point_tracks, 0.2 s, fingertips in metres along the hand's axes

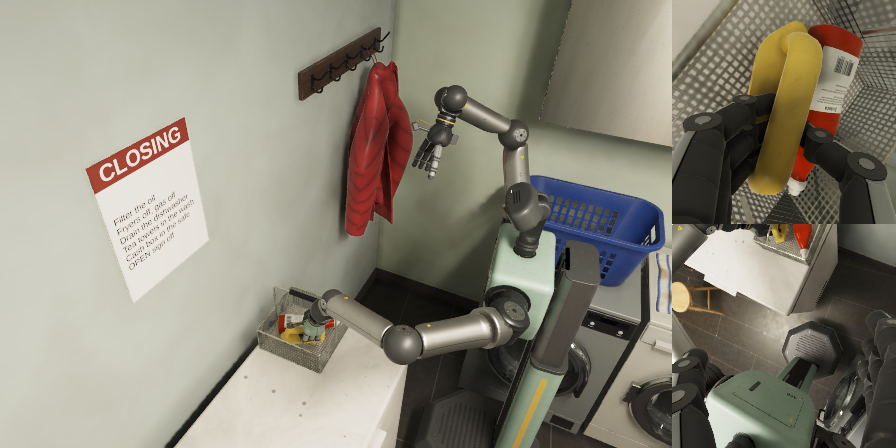R 291 -176 1514, -32 90 29, -4 -32 95, 126, tips 0 -75 145, 23 74 147, 0 74 147, -23 74 147. L -103 377 1674, -26 46 85, -17 -89 42, 8, tips 0 15 145, 23 -12 147, 0 -11 147, -23 -11 146. Camera 2244, 1 -80 -59
0: (439.6, 132.4, 1.479)
1: (430.7, 173.2, 1.445)
2: (420.5, 163.6, 1.583)
3 thumb: (0.000, -0.075, 0.145)
4 index: (0.023, 0.074, 0.147)
5 middle: (0.000, 0.074, 0.147)
6 ring: (-0.023, 0.074, 0.147)
10: (313.7, 319.7, 1.572)
11: (305.6, 325.3, 1.680)
12: (306.7, 333.1, 1.668)
13 thumb: (0.000, 0.015, 0.145)
14 index: (0.023, -0.012, 0.147)
15 middle: (0.000, -0.011, 0.147)
16 ring: (-0.023, -0.011, 0.146)

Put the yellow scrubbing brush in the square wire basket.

0: (439.6, 132.4, 1.479)
1: (430.7, 173.2, 1.444)
2: (420.5, 163.6, 1.583)
10: (315.1, 320.6, 1.587)
11: (306.4, 327.3, 1.693)
12: (307.6, 334.8, 1.680)
13 thumb: (0.000, 0.015, 0.144)
14 index: (0.023, -0.010, 0.146)
